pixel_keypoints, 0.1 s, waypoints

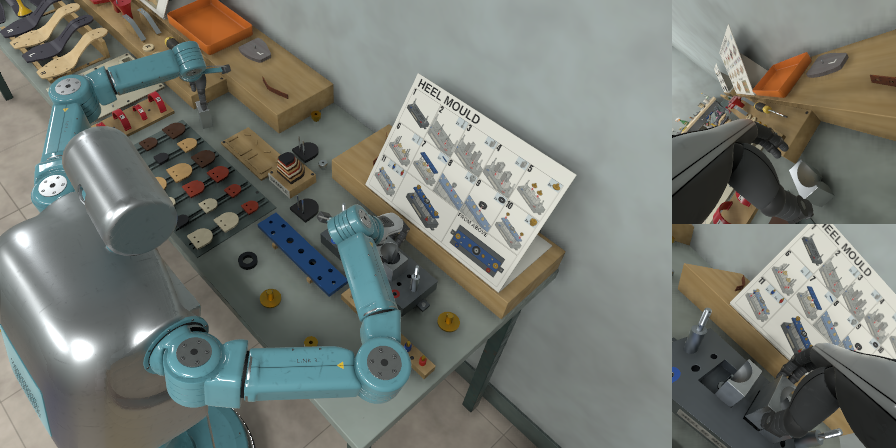R 110 53 1347, 7 59 81, 75 -56 35, 44, tips 15 16 124, 24 75 125, 6 75 125. L -378 -357 1680, 0 63 78, 35 72 -59, 72, tips 15 -3 125, 24 -90 126, 6 -90 126. Base. Camera 1176, -1 -63 -78

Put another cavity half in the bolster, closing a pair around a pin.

R548485499539543501556523497t502527494i499486497m500487496 L356257503369327502361294504t500500500i500499500m500500500 B500501500
